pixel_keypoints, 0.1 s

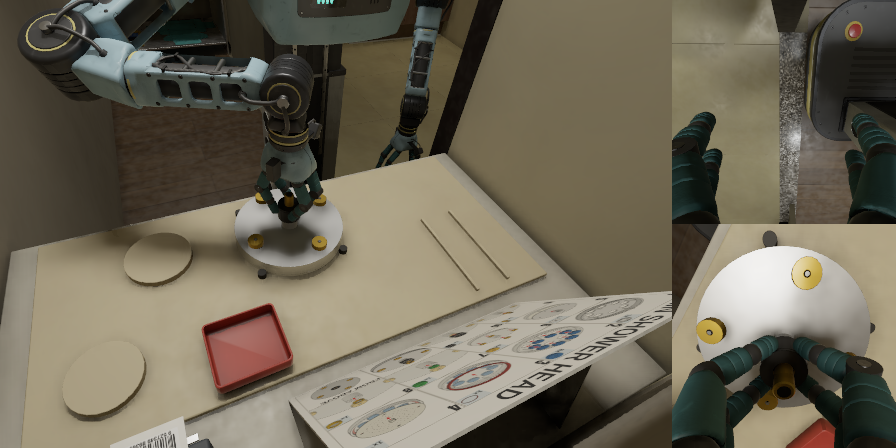R -82 -34 671, -8 69 72, 88 38 -27, 11, tips 21 -12 128, 19 15 130, -19 17 130, -19 -18 130. L 211 -198 1282, -8 68 73, -91 25 -33, 112, tips 19 66 131, 19 -66 131, -19 -66 131, -19 66 131. Base. Camera 1358, 8 -68 -73

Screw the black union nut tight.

R451386499447468493457471506t498508497i500481491m500479490r500521491 L568367500544417500577406500 B500500500
